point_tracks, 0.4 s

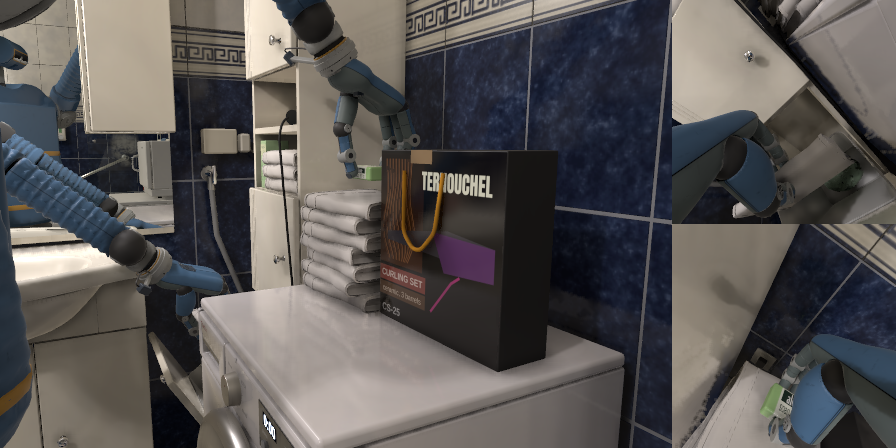R 72 -123 1090, 0 99 15, 90 -7 44, 53, tips 27 34 198, 37 113 200, 7 112 200, -22 112 193. L -330 276 1329, 4 90 43, -85 26 -46, 18, tips 27 -54 197, 37 -98 200, 7 -98 199, -22 -96 193. Camera 1161, 0 -99 -15
0: (369.3, 107.8, 1.072)
1: (353.6, 165.5, 1.074)
2: (383.3, 164.9, 1.106)
3: (0.027, 0.034, 0.198)
4: (0.037, 0.113, 0.200)
5: (0.007, 0.112, 0.200)
6: (-0.022, 0.112, 0.193)
10: (201.2, 290.0, 1.278)
11: (201.2, 331.6, 1.321)
12: (215.2, 326.4, 1.338)
13: (0.027, -0.054, 0.197)
14: (0.037, -0.098, 0.200)
15: (0.007, -0.098, 0.199)
16: (-0.022, -0.096, 0.193)

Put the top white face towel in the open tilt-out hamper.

0: (369.3, 124.7, 1.077)
1: (356.8, 182.1, 1.083)
2: (380.6, 181.2, 1.108)
3: (0.027, 0.046, 0.196)
4: (0.037, 0.106, 0.198)
5: (0.007, 0.107, 0.199)
6: (-0.022, 0.113, 0.193)
10: (209.2, 322.6, 1.297)
11: (212.3, 361.0, 1.345)
12: (220.5, 357.6, 1.356)
13: (0.026, -0.072, 0.191)
14: (0.036, -0.083, 0.195)
15: (0.007, -0.090, 0.196)
16: (-0.022, -0.093, 0.192)
